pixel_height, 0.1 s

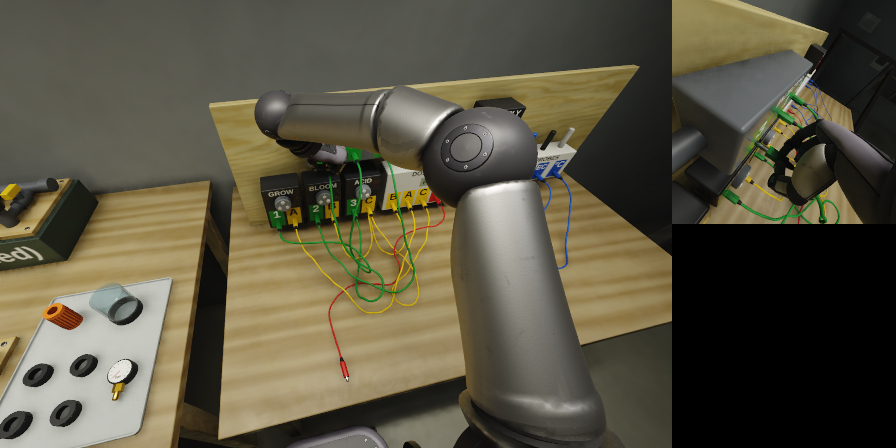R -20 361 490, -13 93 33, 98 7 20, 3, tips 13 28 90, 15 48 92, 5 38 53, -9 37 47. Base. Head -12 48. Camera 603, 0 74 67, 100 0 0

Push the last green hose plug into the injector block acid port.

R325166240500500500497t503518491i504483488m500500499r500500500 B500500500
